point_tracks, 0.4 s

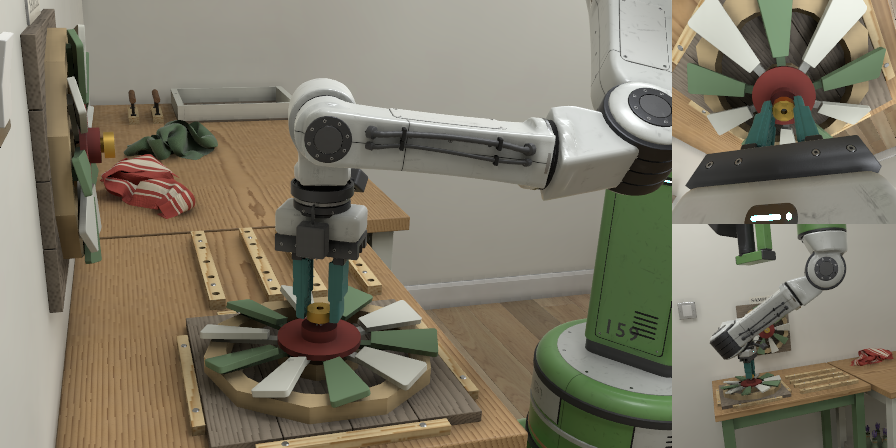R -18 96 923, -2 94 34, 97 11 -24, 29. Base. Camera 483, 2 -94 -33
0: (320.9, 208.0, 0.883)
1: (299.2, 303.0, 0.929)
2: (339.5, 308.6, 0.918)
base: (0.000, 0.000, 0.000)

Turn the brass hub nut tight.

0: (321.0, 208.4, 0.883)
1: (316.1, 302.6, 0.932)
2: (322.6, 310.0, 0.914)
